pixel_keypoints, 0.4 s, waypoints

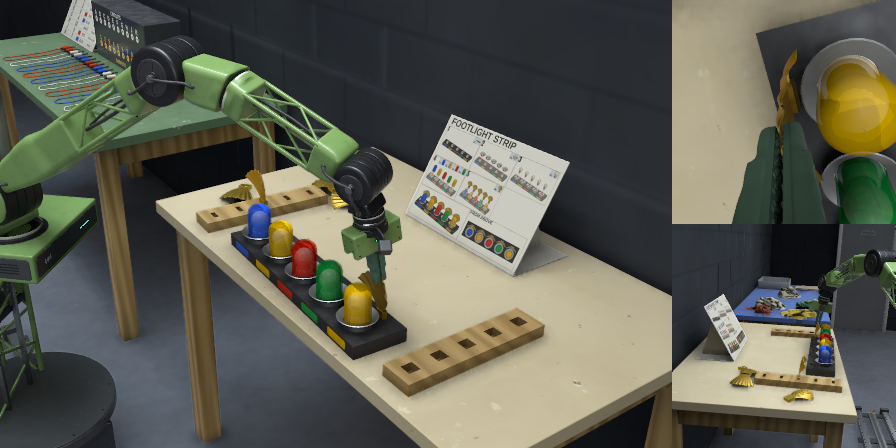R 88 118 1665, 15 85 50, -84 38 -40, 3. Base. Camera 959, 0 -90 -44

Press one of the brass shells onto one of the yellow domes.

R535525507545596506539601507 B500500500
